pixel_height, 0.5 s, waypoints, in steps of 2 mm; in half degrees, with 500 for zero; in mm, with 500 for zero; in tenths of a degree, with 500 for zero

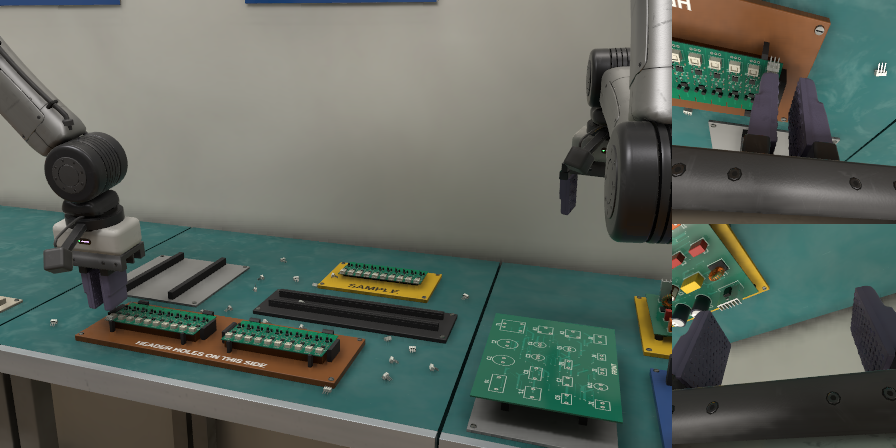R 364 234 868, 8 99 11, -83 0 56, 94. L -296 338 814, 2 100 8, -96 0 29, 12. Base. Camera 1186, 0 28 96, 100 0 0

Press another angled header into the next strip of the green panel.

R608207476500500500500 L056293421539476493500
